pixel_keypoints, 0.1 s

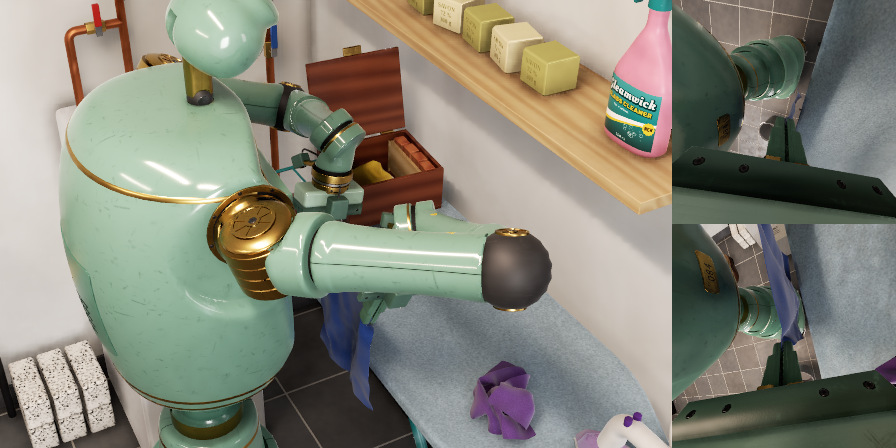R 53 143 1520, -31 65 70, 89 -7 45, 2. L -27 43 1660, -14 90 42, 89 -7 46, 2. Base. Camera 2016, -1 -82 -58

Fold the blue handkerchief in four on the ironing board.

R558573505528643506538641504 L493451504489543504481545505
